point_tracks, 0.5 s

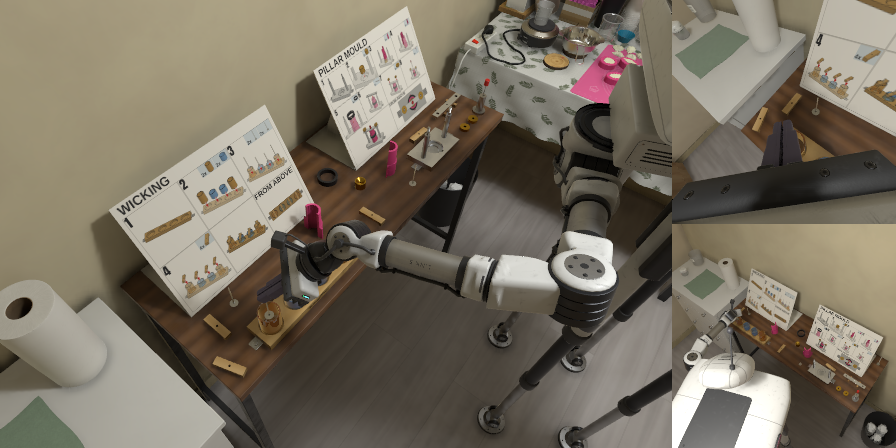R -141 140 917, -74 50 46, -15 -78 61, 1. Base. Camera 961, 0 -61 -79
0: (306.7, 266.1, 0.862)
1: (263.9, 298.7, 0.910)
2: (263.3, 289.3, 0.923)
base: (0.000, 0.000, 0.000)

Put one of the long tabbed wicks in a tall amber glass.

0: (308.0, 279.7, 0.901)
1: (266.8, 309.9, 0.950)
2: (266.2, 301.3, 0.962)
